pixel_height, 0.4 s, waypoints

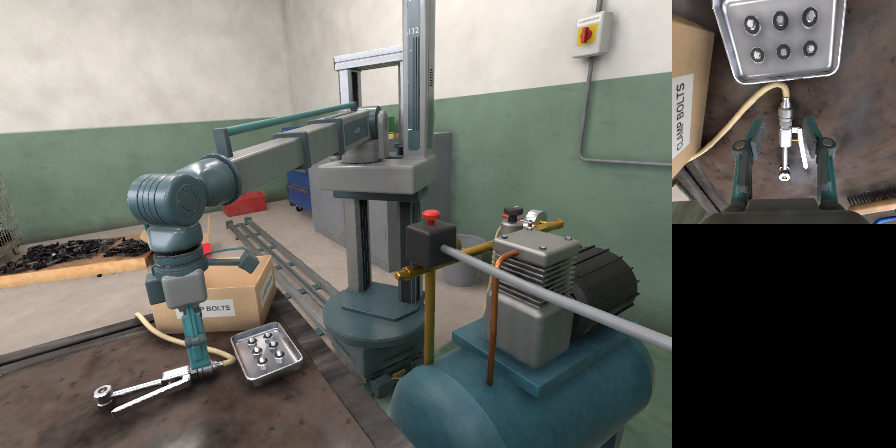R -230 313 442, -1 100 0, 42 0 -91, 50. Base. Camera 366, -2 29 96, 100 7 0

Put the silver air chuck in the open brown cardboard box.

R206348044500500500500 B500500499
